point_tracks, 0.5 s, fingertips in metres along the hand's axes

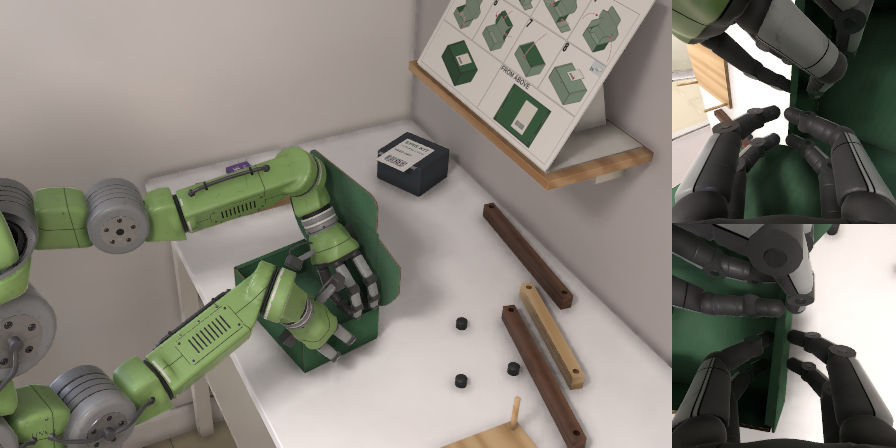R -3 198 1550, 38 39 84, 65 53 -54, 13, tips 18 -18 146, 18 12 146, -18 10 146, -18 -27 146. L 41 142 1552, 42 90 12, -45 9 89, 3, tips 18 7 144, 18 -12 147, -18 -12 147, -18 10 146. Base. Camera 1125, 0 -81 -59
0: (304.6, 317.0, 1.449)
1: (326.8, 332.0, 1.559)
2: (339.4, 343.7, 1.541)
3 thumb: (0.018, -0.018, 0.146)
4 index: (0.018, 0.012, 0.146)
5 middle: (-0.018, 0.010, 0.146)
6 ring: (-0.018, -0.027, 0.146)
10: (329.6, 242.8, 1.538)
11: (355.6, 305.5, 1.562)
12: (362.0, 305.4, 1.541)
13 thumb: (0.018, 0.007, 0.144)
14 index: (0.018, -0.012, 0.147)
15 middle: (-0.018, -0.012, 0.147)
16 ring: (-0.018, 0.010, 0.146)
base: (0.000, 0.000, 0.000)

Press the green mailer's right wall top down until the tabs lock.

0: (308.0, 318.1, 1.452)
1: (329.8, 333.3, 1.562)
2: (342.2, 344.8, 1.544)
3 thumb: (0.018, -0.017, 0.147)
4 index: (0.018, 0.009, 0.147)
5 middle: (-0.018, 0.008, 0.147)
6 ring: (-0.018, -0.025, 0.147)
10: (318.7, 224.6, 1.534)
11: (337.2, 288.3, 1.581)
12: (357.0, 287.6, 1.517)
13 thumb: (0.018, 0.051, 0.149)
14 index: (0.018, -0.021, 0.147)
15 middle: (-0.018, -0.021, 0.147)
16 ring: (-0.018, 0.036, 0.149)
